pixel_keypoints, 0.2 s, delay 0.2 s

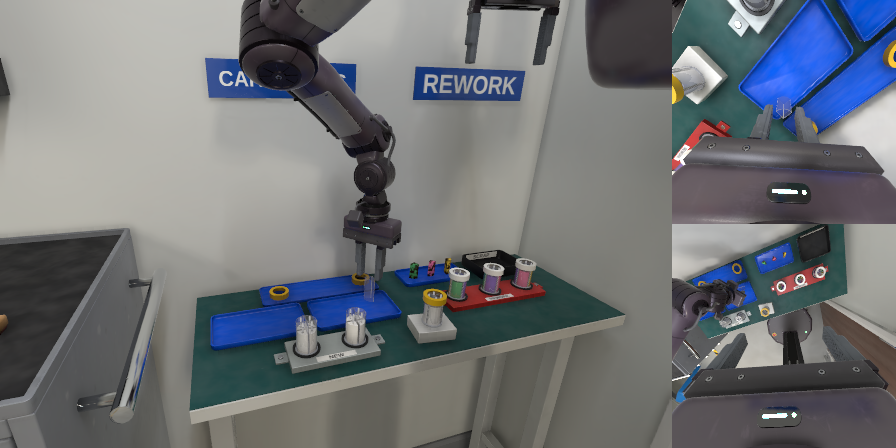R 287 -283 623, -2 94 34, 100 -1 8, 110. L 72 101 784, -2 94 34, -84 -20 50, 32. Base. Camera 439, 2 -94 -34

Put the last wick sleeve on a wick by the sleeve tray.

R680134501630248500704251500 L535494502 B500500500
